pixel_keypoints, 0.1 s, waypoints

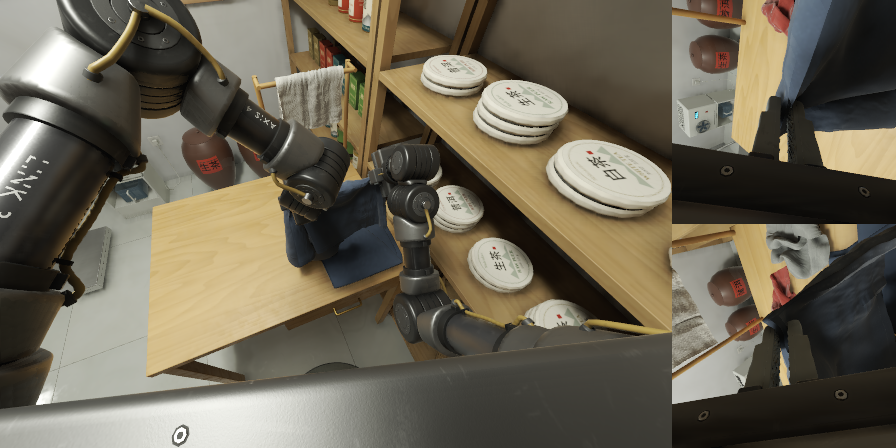R 105 -128 686, -23 -4 97, 28 95 11, 9. L -104 -60 640, -23 -4 97, 28 95 11, 8. Base. Head -6 54. Camera 1627, 0 -58 -81

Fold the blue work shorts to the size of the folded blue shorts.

R555418502535423502537435501 L464459502460469501458457503 B499500498 E500498
